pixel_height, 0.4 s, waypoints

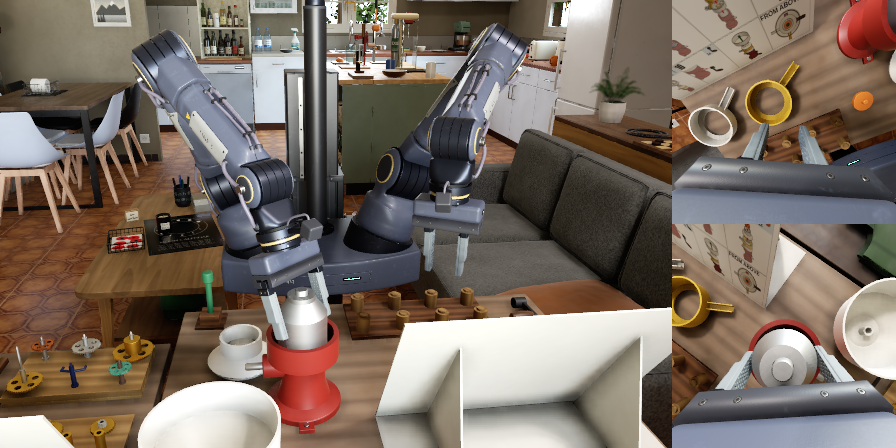R -51 456 762, 26 94 -23, -67 1 -74, 85. L 189 411 871, 0 100 0, -92 0 39, 42. Base. Camera 614, 0 36 93, 100 0 0

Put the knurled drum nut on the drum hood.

R302316162500500500511 L443264202 B500500500
